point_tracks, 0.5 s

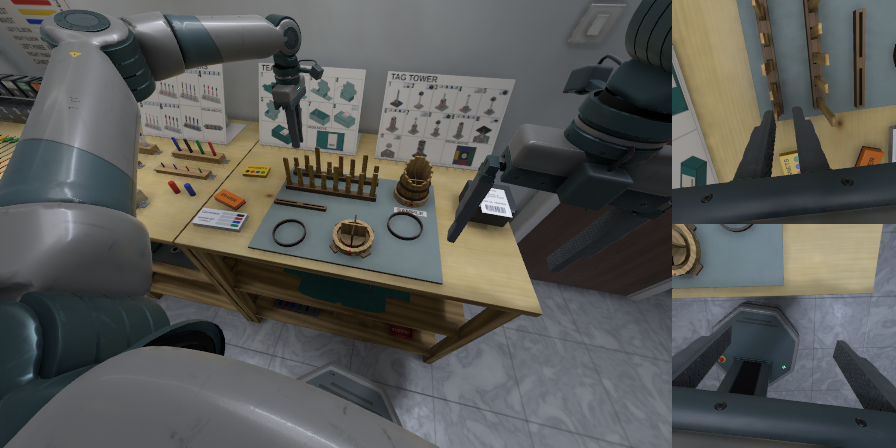R 250 33 335, 0 65 76, 93 28 -25, 128. L -122 -263 710, 1 66 75, -21 74 -64, 22. Base. Camera 521, 0 -65 -76
0: (564.4, 181.6, 0.244)
1: (450.0, 230.6, 0.353)
2: (560.2, 261.2, 0.317)
10: (290.4, 99.3, 0.620)
11: (294.4, 143.3, 0.697)
12: (298.6, 136.7, 0.724)
base: (0.000, 0.000, 0.000)

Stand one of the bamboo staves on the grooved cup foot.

0: (564.6, 181.7, 0.244)
1: (450.1, 230.7, 0.353)
2: (560.4, 261.3, 0.317)
10: (287.1, 96.6, 0.632)
11: (291.3, 140.0, 0.710)
12: (295.6, 133.5, 0.737)
